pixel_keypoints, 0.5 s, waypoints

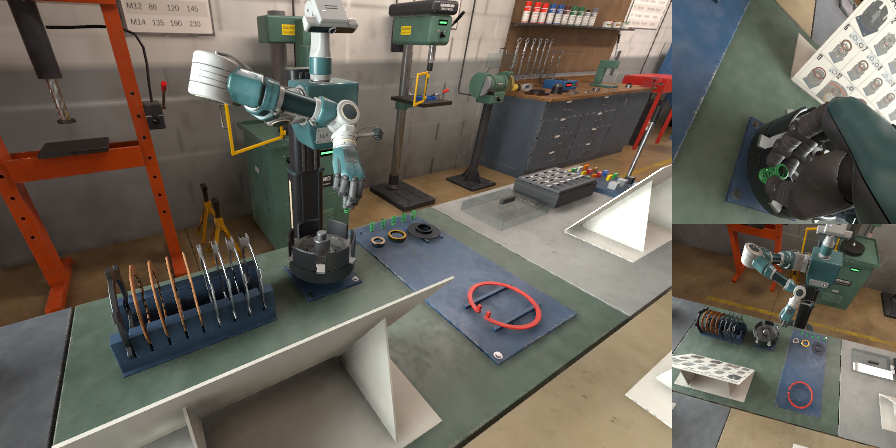R 31 -57 863, -18 88 43, 31 47 -83, 6, tips 15 36 124, 24 57 125, 6 56 125, -10 43 56, -22 42 51. Base. Camera 524, 2 -87 -49

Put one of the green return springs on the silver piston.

R508415415497486412501490419t501511496i498494498m500495498r499500500l501499501 B500499500
